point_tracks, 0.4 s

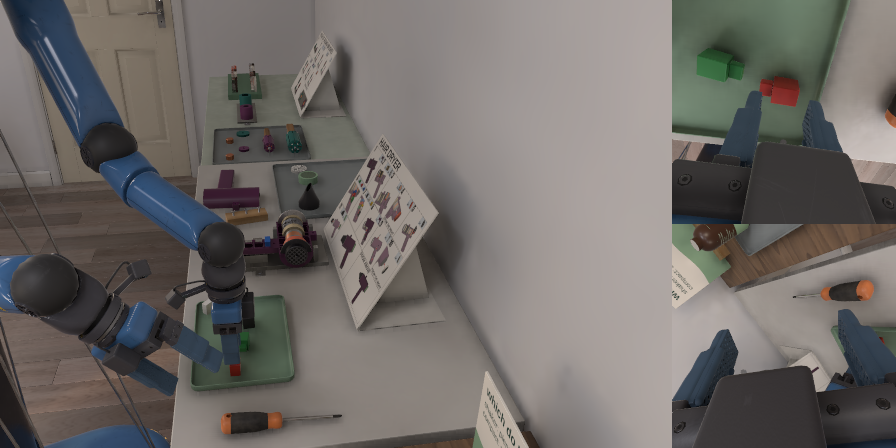R -203 205 833, 68 58 44, -72 45 52, 94. L -190 228 1106, 0 87 49, 12 49 -87, 40. Base. Camera 802, 1 -87 -49
0: (115.3, 326.9, 0.780)
1: (213.9, 357.4, 0.803)
2: (164.6, 383.7, 0.863)
10: (225.8, 294.2, 1.047)
11: (230.7, 358.6, 1.080)
12: (231.8, 336.9, 1.132)
base: (0.000, 0.000, 0.000)

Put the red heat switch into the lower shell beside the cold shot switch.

0: (115.3, 326.8, 0.780)
1: (213.9, 357.4, 0.803)
2: (164.6, 383.6, 0.863)
10: (227.5, 304.7, 1.058)
11: (232.2, 368.2, 1.090)
12: (233.5, 346.3, 1.142)
